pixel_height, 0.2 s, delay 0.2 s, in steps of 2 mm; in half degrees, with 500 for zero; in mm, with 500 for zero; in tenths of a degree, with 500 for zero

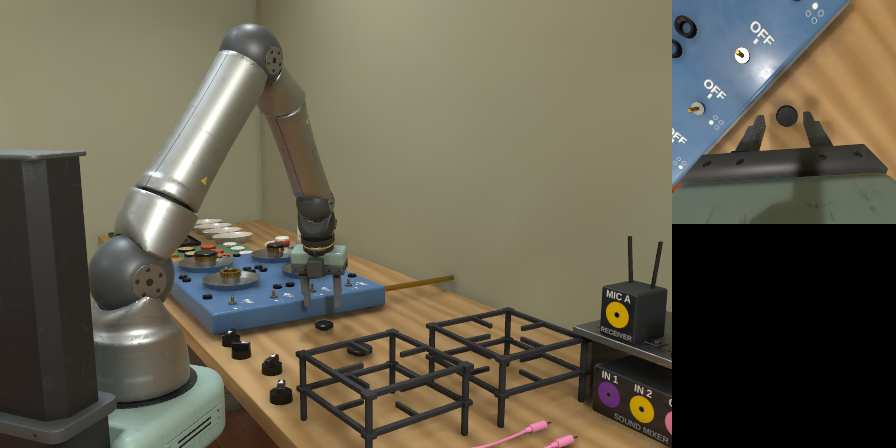R -33 394 1312, 5 98 21, 98 0 -20, 54. Base. Camera 1307, 0 17 99, 100 1 0

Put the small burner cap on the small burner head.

R324307449500500500500 B500500500
